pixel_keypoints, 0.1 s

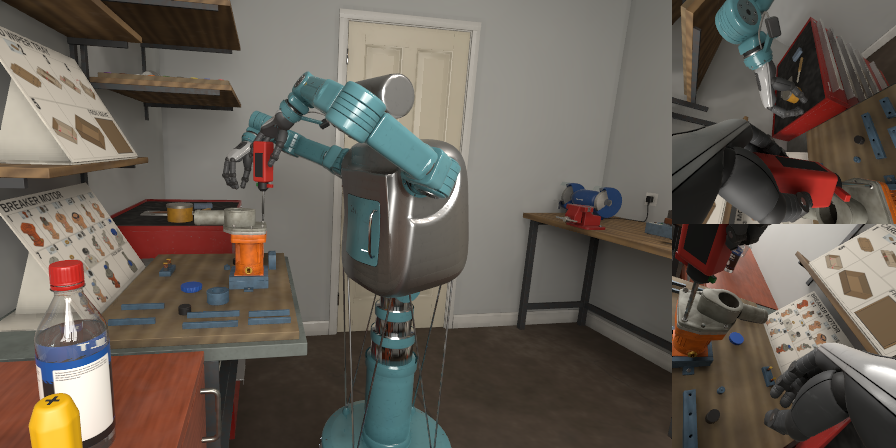R -307 -125 1260, -4 98 19, -65 12 -75, 13, tips 15 33 124, 24 61 125, 6 61 125. L -196 -172 1076, -33 94 -6, 71 20 -67, 36, tips 21 -22 124, 20 -74 126, 4 -71 126. Base. Camera 392, 3 -98 -19

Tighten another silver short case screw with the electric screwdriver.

R402382500406439497399440503t500500500i500500500m500501500 L441343503432405507422402495t485477493i501523494m501506498 B500500500
